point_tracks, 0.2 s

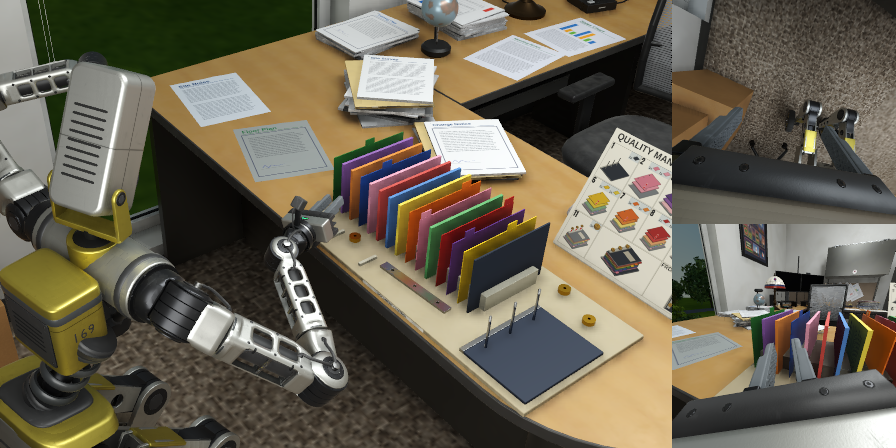R -7 -50 1932, 51 -55 66, 83 12 -54, 22. L -527 -165 1989, -2 81 59, 76 40 -51, 110. Base. Camera 1972, 2 -81 -59
0: (302.9, 230.3, 1.852)
1: (324.0, 199.5, 1.943)
2: (339.7, 201.5, 1.921)
10: (97.7, 104.8, 1.918)
11: (123.1, 161.4, 1.956)
12: (87.5, 141.4, 2.022)
base: (0.000, 0.000, 0.000)

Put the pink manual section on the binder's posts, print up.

0: (301.0, 229.1, 1.868)
1: (334.5, 203.3, 1.948)
2: (347.7, 210.3, 1.922)
